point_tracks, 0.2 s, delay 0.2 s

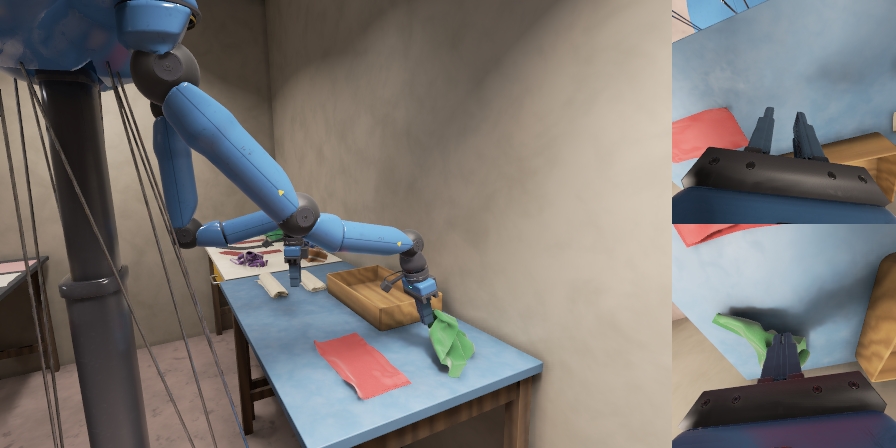R 248 258 1030, 26 93 25, -37 -15 92, 2. L -131 187 1233, 4 98 17, 6 -17 98, 29. Base. Camera 541, -4 -98 -17
0: (416.4, 278.2, 1.000)
1: (428.0, 318.9, 1.020)
2: (423.3, 315.9, 1.040)
10: (292.8, 244.3, 1.212)
11: (296.1, 277.6, 1.257)
12: (293.6, 282.5, 1.209)
base: (0.000, 0.000, 0.000)

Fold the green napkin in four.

0: (416.1, 274.3, 0.998)
1: (427.8, 315.2, 1.018)
2: (422.9, 312.1, 1.039)
10: (292.7, 241.3, 1.211)
11: (296.0, 274.8, 1.256)
12: (293.5, 279.5, 1.207)
